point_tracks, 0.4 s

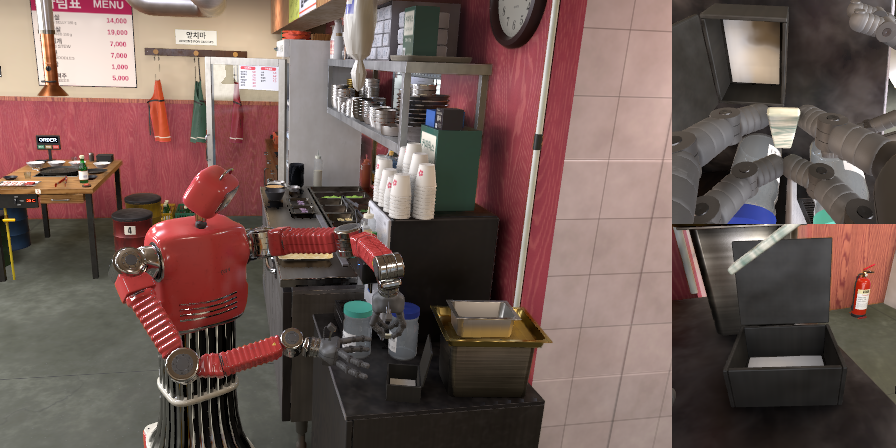R 95 410 1758, 98 18 -4, -9 28 -96, 126, tips 18 -82 142, 18 82 142, -18 82 142, -18 -82 142. L 154 314 1693, 4 83 55, -100 -1 10, 14, tips 18 14 147, 18 -16 147, -18 -6 145, -18 6 146. Camera 983, 3 -96 -28
0: (327.7, 348.8, 1.763)
1: (366.9, 344.6, 1.828)
2: (364.9, 368.5, 1.688)
3: (0.018, -0.082, 0.142)
4: (0.018, 0.082, 0.142)
5: (-0.018, 0.082, 0.142)
6: (-0.018, -0.082, 0.142)
10: (387.2, 298.2, 1.627)
11: (381.3, 328.9, 1.694)
12: (392.7, 329.2, 1.691)
13: (0.018, 0.014, 0.147)
14: (0.018, -0.016, 0.147)
15: (-0.018, -0.006, 0.145)
16: (-0.018, 0.006, 0.146)

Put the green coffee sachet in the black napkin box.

0: (327.5, 359.3, 1.773)
1: (366.5, 354.8, 1.838)
2: (364.6, 379.2, 1.698)
10: (386.5, 309.8, 1.636)
11: (382.7, 339.9, 1.703)
12: (389.6, 340.1, 1.702)
13: (0.018, 0.008, 0.145)
14: (0.018, -0.007, 0.144)
15: (-0.018, 0.001, 0.143)
16: (-0.018, 0.000, 0.143)
